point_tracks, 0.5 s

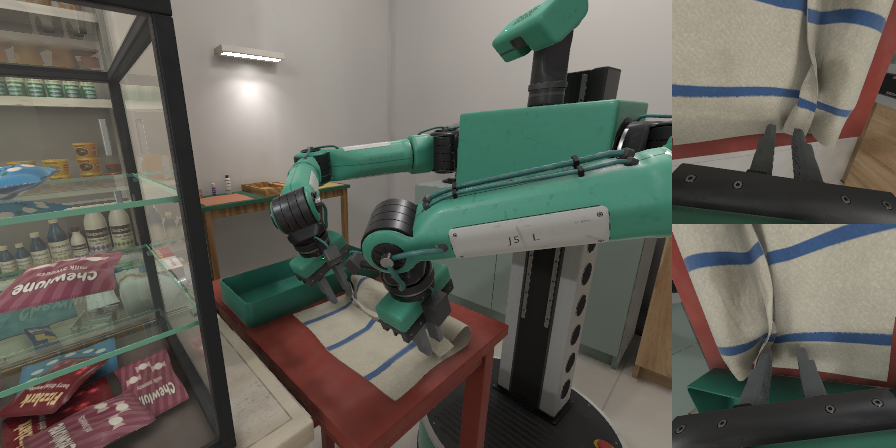R 5 142 674, 37 80 47, -70 58 -42, 29. L 145 179 494, 35 79 49, 70 -58 43, 19. Camera 347, -3 -96 -26
0: (314.4, 246.9, 0.617)
1: (345.3, 282.7, 0.684)
2: (329.3, 298.0, 0.663)
10: (410.3, 284.5, 0.435)
11: (435.7, 329.8, 0.502)
12: (421.5, 347.9, 0.486)

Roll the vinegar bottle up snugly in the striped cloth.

0: (324.9, 213.9, 0.589)
1: (354.2, 256.7, 0.654)
2: (337.3, 271.1, 0.632)
10: (445.4, 233.9, 0.391)
11: (475.4, 283.2, 0.468)
12: (440.5, 324.5, 0.427)
